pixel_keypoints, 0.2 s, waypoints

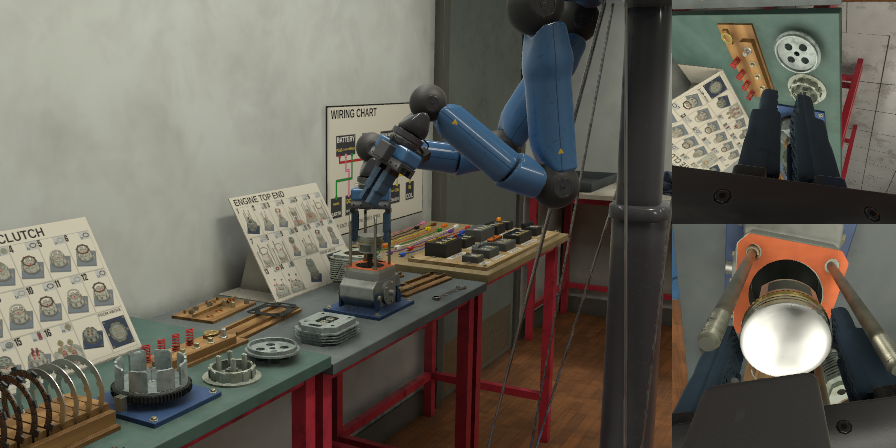R 87 32 2138, 0 99 16, -98 -3 19, 68. L 70 -54 1737, -52 85 9, 56 42 -72, 12. Base. Camera 1349, 0 -99 -17

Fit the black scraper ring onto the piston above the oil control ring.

R534444500552515498515513501 L564384500 B500500500
